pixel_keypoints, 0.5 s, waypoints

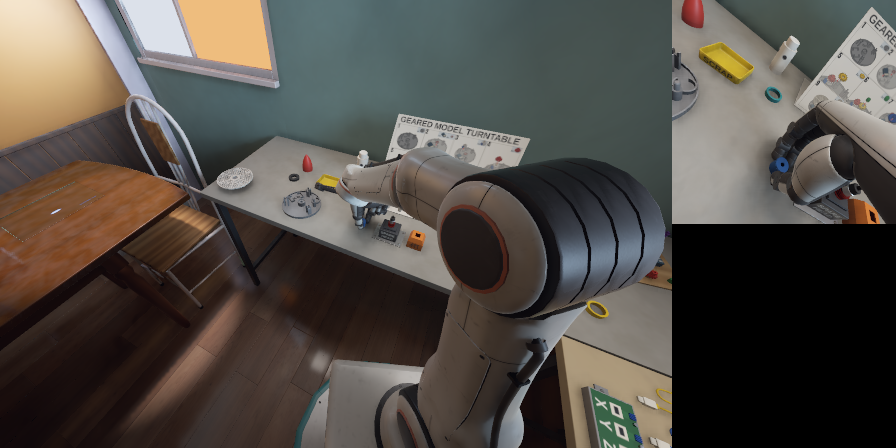R 91 -11 845, 1 68 73, 44 -66 61, 15, tips 20 47 176, 34 84 178, 8 83 177, -15 61 79, -31 60 72. Camera 635, 0 -68 -73

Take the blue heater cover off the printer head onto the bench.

R528455500522503493528487508t501488500i499514500m501513501r500500505l500500504
